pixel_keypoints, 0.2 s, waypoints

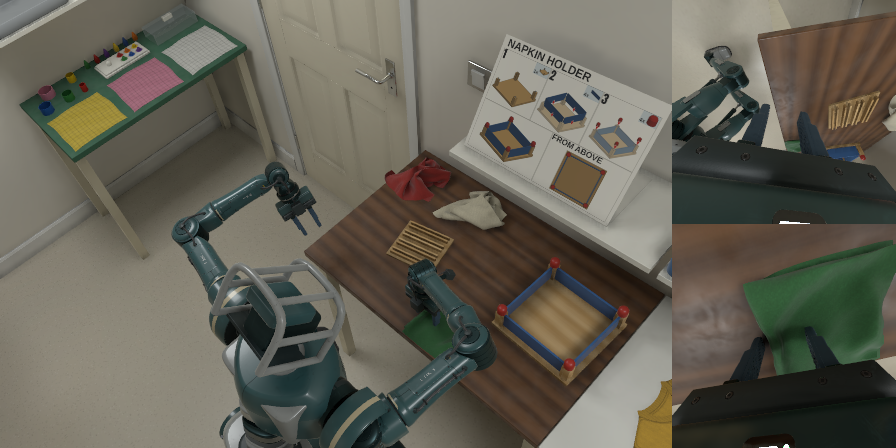R 265 263 1787, 17 64 74, 66 49 -58, 57. L -77 9 1885, 45 73 51, 85 -52 0, 40. Base. Camera 2369, -14 -61 -78

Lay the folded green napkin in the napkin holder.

R587600501580623501600645501 L455459500482495500466510500 B500500500
